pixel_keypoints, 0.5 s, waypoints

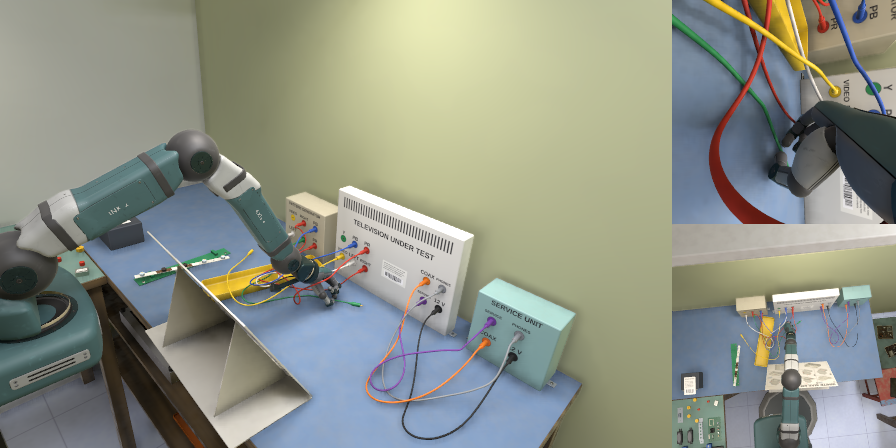R 0 219 1212, 51 83 22, 27 -40 87, 3, tips 18 34 106, 18 60 108, 6 44 74. Base. Camera 720, 5 -90 -43

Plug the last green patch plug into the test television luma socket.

R477564500498616503500613497t500505500i501493500m500500500 B500500500
